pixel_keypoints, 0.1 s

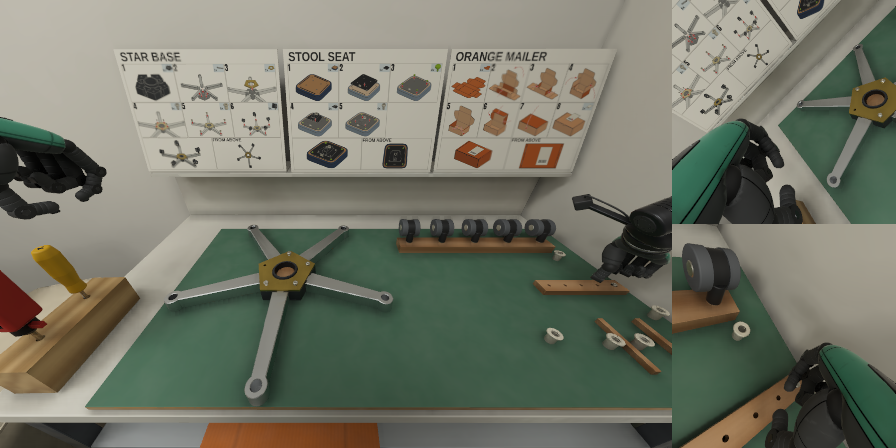R 600 122 512, -6 86 51, 86 -22 46, 11, tips 18 28 107, 17 66 108, 6 43 74, -10 40 66, -21 39 60. L -359 -21 305, 0 84 54, -20 53 -82, 10, tips 17 -29 107, 18 -65 107, 7 -43 74, -10 -40 66, -21 -39 59. Base. Head 0 20. Camera 434, 0 -84 -54

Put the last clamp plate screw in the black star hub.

R816516506772582509779577507t500500500i500500499m500500500r500500500l500500500 L166329500221485494251467506t500500500i500500500m500500500r500500500l500500500 B500500500
